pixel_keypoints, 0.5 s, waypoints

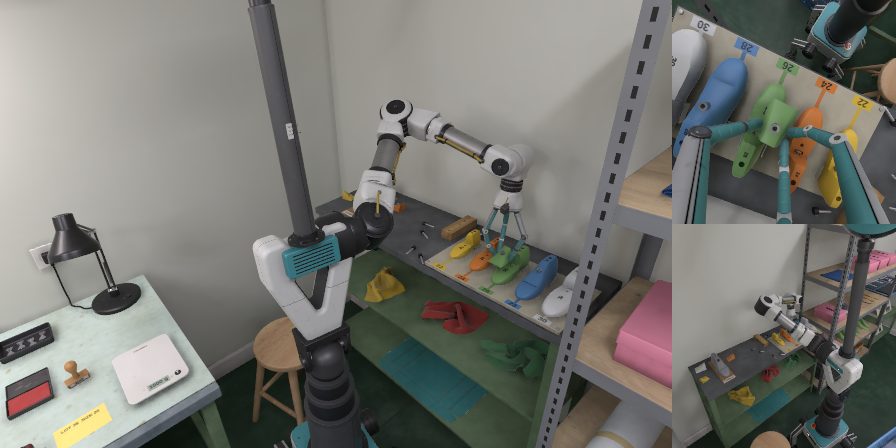R 500 84 1289, 0 91 42, -54 -36 76, 30, tips 0 -43 200, 9 6 200, -9 6 200. Base. Camera 813, -9 -87 -49

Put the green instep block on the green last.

R674490490672547494663540485t500509499i495493497m504494498 B500500500
